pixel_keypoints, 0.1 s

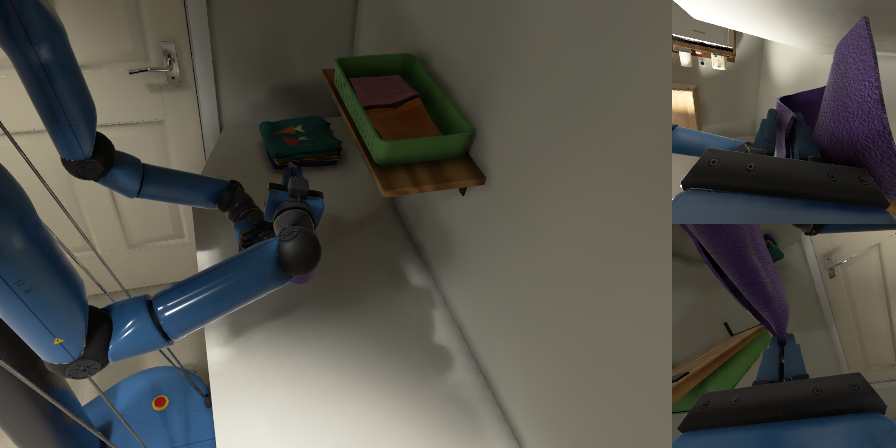R -82 -86 940, -10 -57 81, -96 -16 -23, 9. L -116 73 1075, 60 62 -51, 80 -38 47, 23. Base. Camera 1759, 7 -71 -70

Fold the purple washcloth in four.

R458483500462431499449427501 L416499498454545498436557498 B500500500
